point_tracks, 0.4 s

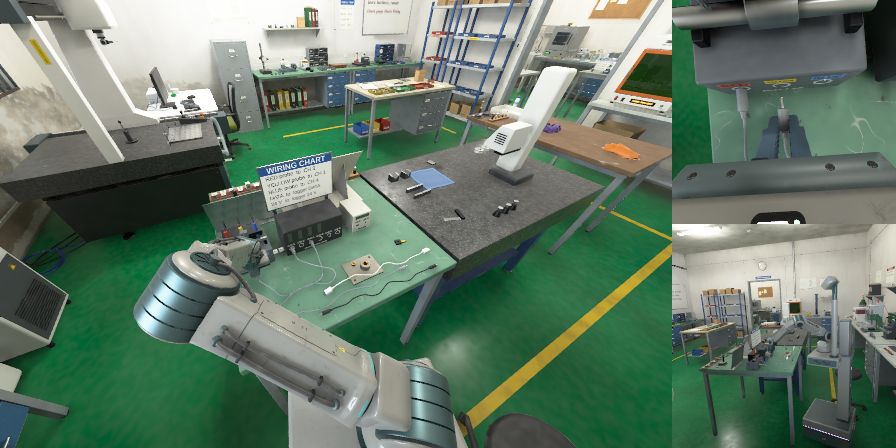R -300 172 853, -19 44 88, 89 -30 34, 11. Base. Head -10 42. Camera 749, 0 -74 -67
0: (249.3, 259.7, 0.748)
1: (249.4, 271.0, 0.848)
2: (258.0, 267.9, 0.859)
base: (0.000, 0.000, 0.000)
head: (-0.174, 0.733)

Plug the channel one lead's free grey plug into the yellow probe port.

0: (248.3, 256.1, 0.762)
1: (250.1, 267.1, 0.864)
2: (255.6, 265.1, 0.870)
